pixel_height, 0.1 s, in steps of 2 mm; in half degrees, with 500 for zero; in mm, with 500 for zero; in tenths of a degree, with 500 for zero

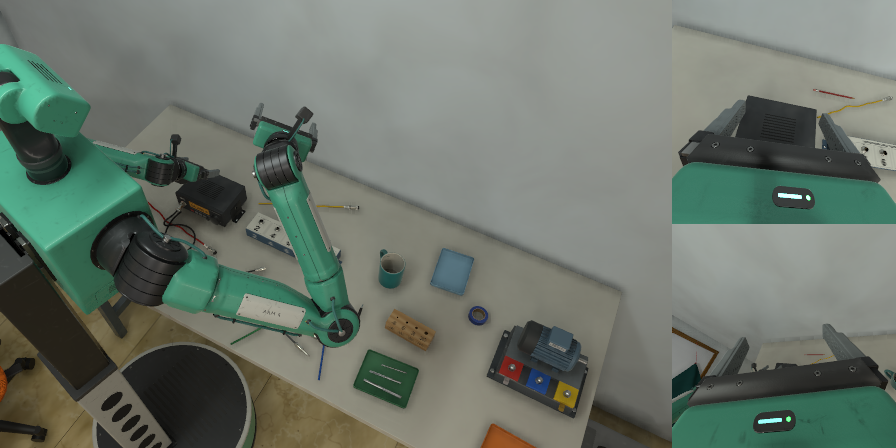R -90 870 917, 1 31 95, 93 34 -12, 110. L -407 1379 1230, 35 65 67, 90 -3 -44, 110. Base. Camera 2388, 2 81 59, 100 -2 0

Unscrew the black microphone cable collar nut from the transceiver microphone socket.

R286118759 L188179487494497524500
